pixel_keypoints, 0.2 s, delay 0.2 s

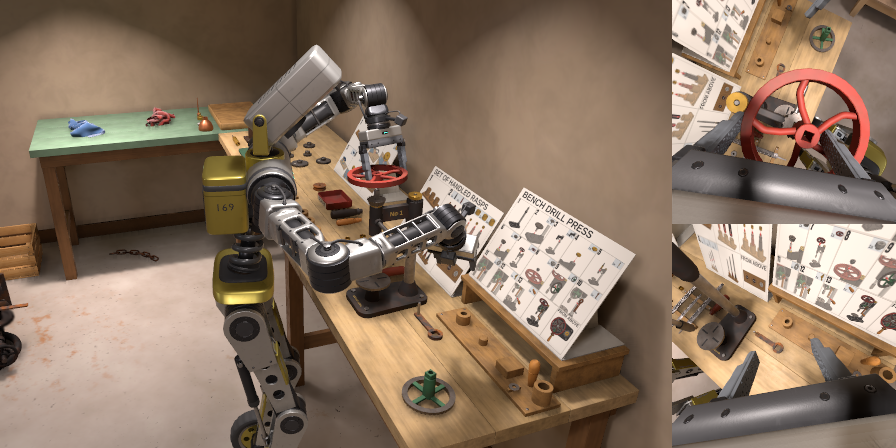R 294 92 1464, 26 47 85, 91 19 -38, 72. L 138 -142 1640, 17 97 15, -87 22 -45, 104. Base. Camera 1005, 1 -90 -44

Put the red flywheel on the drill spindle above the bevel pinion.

R614522500600549500637561500 L545366501531436506565426504 B500500500
